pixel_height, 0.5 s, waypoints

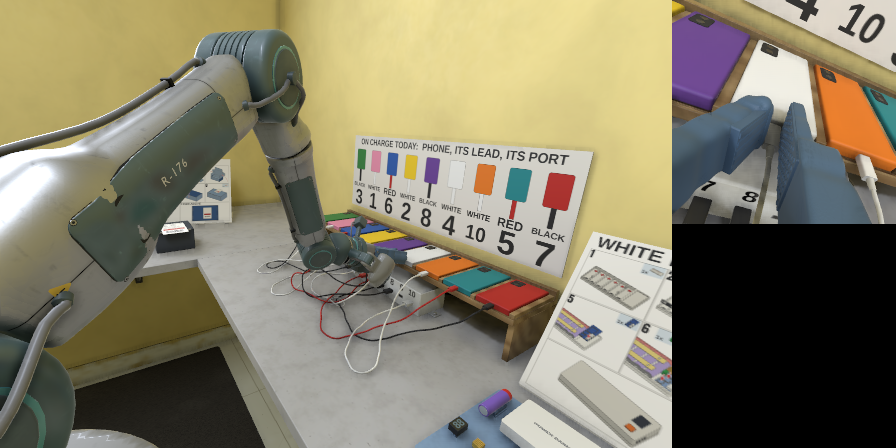R 176 310 779, 85 25 47, 51 -12 -85, 10. Base. Camera 426, 1 28 96, 100 -4 0

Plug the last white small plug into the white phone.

R400256115501500499515 B500500500
